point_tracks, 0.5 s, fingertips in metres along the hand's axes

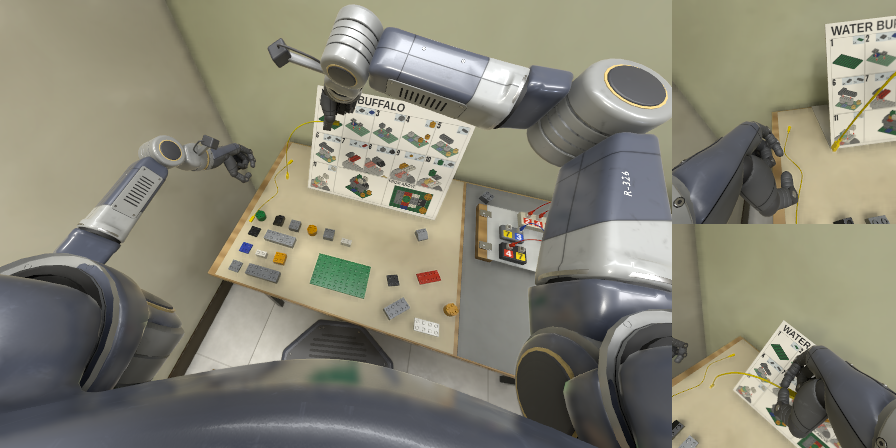R -19 -228 537, -17 47 86, 10 -87 49, 0, tips 18 38 106, 19 53 108, 7 45 63, -10 42 56, -22 42 51. L -251 -156 709, 50 47 73, -10 86 -49, 13, tips 17 -27 106, 17 -67 107, 6 -43 75, -10 -40 66, -21 -39 59. Base. Camera 670, 0 -49 -87
0: (336.0, 69.1, 0.433)
1: (326.2, 126.4, 0.532)
2: (327.2, 120.7, 0.542)
3 thumb: (0.018, 0.038, 0.106)
4 index: (0.019, 0.053, 0.108)
5 middle: (0.007, 0.045, 0.063)
6 ring: (-0.010, 0.042, 0.056)
7 little: (-0.022, 0.042, 0.051)
10: (218.0, 143.2, 0.622)
11: (250.7, 175.8, 0.701)
12: (253.7, 167.6, 0.717)
13 thumb: (0.017, -0.027, 0.106)
14 index: (0.017, -0.067, 0.107)
15 middle: (0.006, -0.043, 0.075)
16 ring: (-0.010, -0.040, 0.066)
17 little: (-0.021, -0.039, 0.059)
base: (0.000, 0.000, 0.000)

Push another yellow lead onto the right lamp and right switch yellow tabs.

0: (336.0, 69.1, 0.433)
1: (326.2, 126.5, 0.532)
2: (327.2, 120.6, 0.542)
3 thumb: (0.018, 0.043, 0.104)
4 index: (0.020, 0.048, 0.104)
5 middle: (0.007, 0.044, 0.063)
6 ring: (-0.011, 0.043, 0.056)
13 thumb: (0.017, -0.026, 0.106)
16 ring: (-0.010, -0.040, 0.065)
17 little: (-0.021, -0.039, 0.060)
